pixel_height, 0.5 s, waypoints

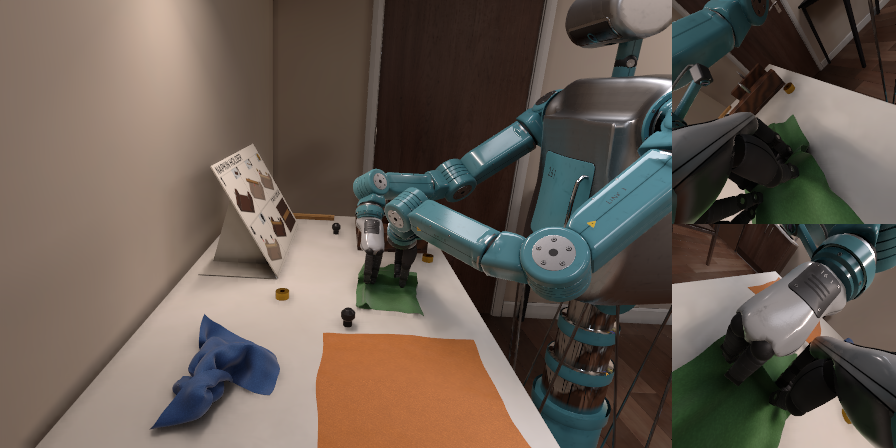R 102 409 894, 0 100 0, -8 0 -100, 0, tips 13 32 124, 18 47 124, 4 47 126. L 172 409 897, 0 100 0, -8 0 -100, 0, tips 15 -36 125, 22 -50 125, 5 -50 126. Base. Camera 436, 1 30 95, 100 -4 0

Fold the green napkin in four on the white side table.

R372265060500500500500t503518494i502490496m501494496 L403264060500500500500t502480492i498510495m500508496 B500500500
